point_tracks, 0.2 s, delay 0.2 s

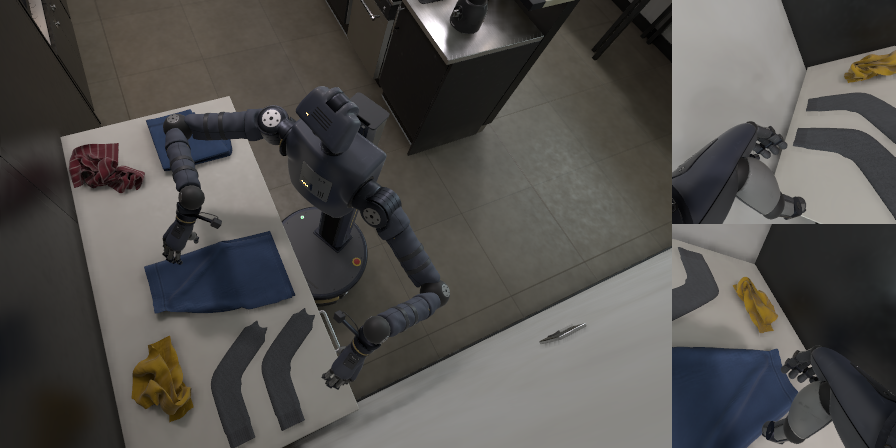R -493 89 1313, -11 42 90, -52 75 -41, 69, tips 15 4 125, 21 89 125, 4 89 126, -13 90 122, -28 92 108. L -7 421 1189, -27 34 90, 49 -76 44, 69, tips 15 -5 125, 22 -88 125, 4 -89 125, -12 -90 122, -27 -88 110. Base. Camera 2252, 11 -41 -90
0: (177.2, 235.8, 1.205)
1: (195.1, 239.5, 1.331)
2: (177.0, 260.5, 1.295)
3: (0.015, 0.004, 0.125)
4: (0.021, 0.089, 0.125)
5: (0.004, 0.089, 0.126)
6: (-0.013, 0.090, 0.122)
7: (-0.028, 0.092, 0.108)
10: (344.2, 362.1, 1.081)
11: (339.7, 349.9, 1.208)
12: (325.1, 377.0, 1.169)
13: (0.015, -0.005, 0.125)
14: (0.022, -0.088, 0.125)
15: (0.004, -0.089, 0.125)
16: (-0.012, -0.090, 0.122)
17: (-0.027, -0.088, 0.110)
base: (0.000, 0.000, 0.000)

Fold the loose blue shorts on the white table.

0: (177.0, 235.3, 1.205)
1: (195.0, 239.0, 1.332)
2: (176.9, 260.1, 1.295)
3: (0.015, 0.005, 0.125)
4: (0.021, 0.088, 0.125)
7: (-0.027, 0.092, 0.109)
10: (343.8, 362.2, 1.081)
11: (339.4, 349.9, 1.208)
12: (324.8, 377.1, 1.170)
14: (0.021, -0.089, 0.125)
17: (-0.027, -0.091, 0.108)
base: (0.000, 0.000, -0.120)
